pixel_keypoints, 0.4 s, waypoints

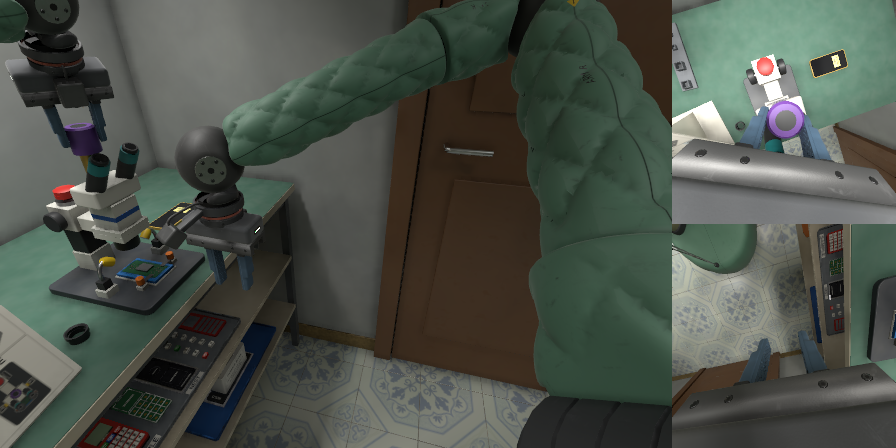R -172 92 544, -1 86 52, -96 -15 23, 40. L -433 -151 552, -26 66 70, 72 -35 60, 43. Base. Camera 1293, 0 -86 -52

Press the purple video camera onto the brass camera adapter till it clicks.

R386487501 L228275515267372506232381518 B500500500
